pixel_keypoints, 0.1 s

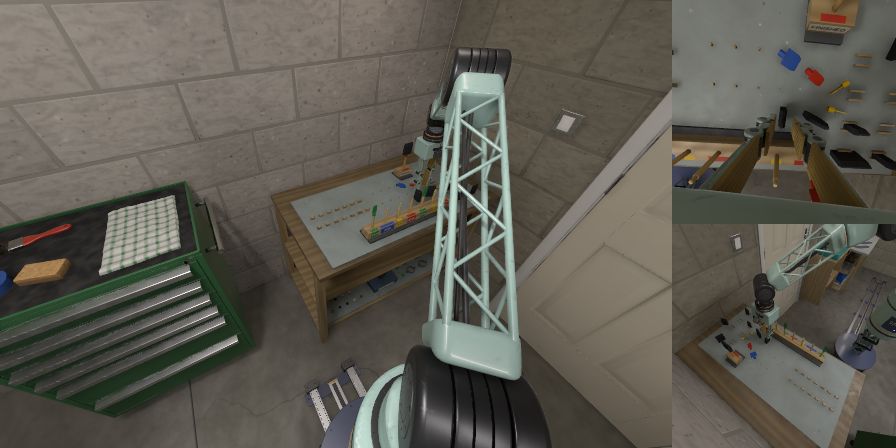R 429 -205 1269, 3 70 71, 91 -32 28, 33. Base. Camera 860, 0 -72 -70

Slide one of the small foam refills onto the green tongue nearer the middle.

R589407503580441502588436502 B500500500
